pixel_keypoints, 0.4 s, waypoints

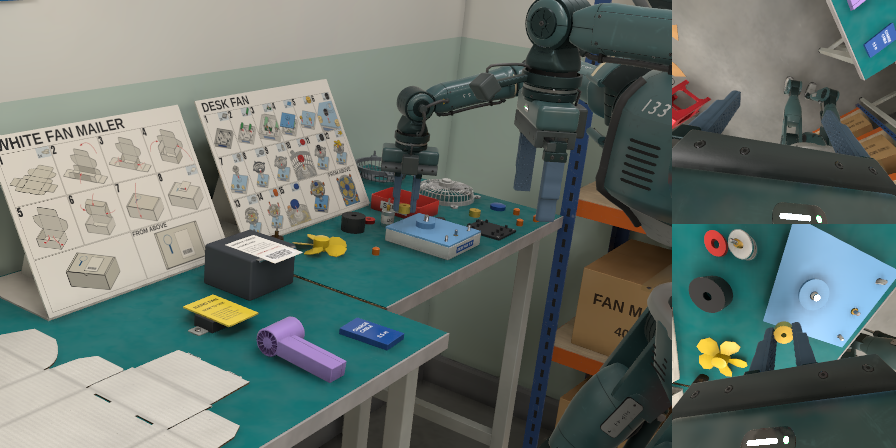R 139 -38 1962, -8 94 34, 100 9 -2, 22. L 240 -35 1180, -8 94 33, -4 -33 94, 110. Base. Camera 679, 8 -94 -33

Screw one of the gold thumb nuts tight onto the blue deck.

R619387511609473507617472513 L710311500 B500500500
